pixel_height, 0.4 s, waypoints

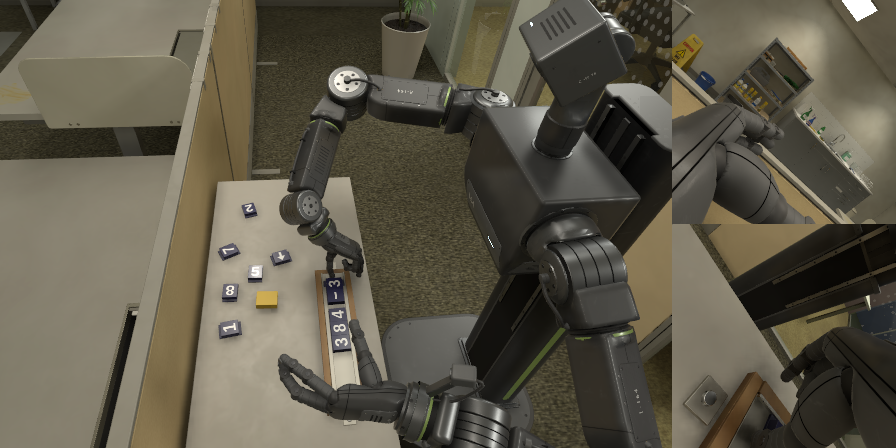R 56 805 602, 4 94 -34, 99 0 11, 31, tips 12 9 104, 12 69 106, 5 36 62, -8 34 55, -18 33 50. L 3 491 258, -54 -3 84, 84 5 54, 81, tips 13 10 103, 18 -89 104, 3 -89 105, -11 -90 102, -24 -88 86. Base. Camera 829, 3 73 68, 100 -4 0

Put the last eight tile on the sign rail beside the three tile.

R346283024500500500499t500500500i500500500m500500499r500500499l500500500 L321344339500500500500 B500500500
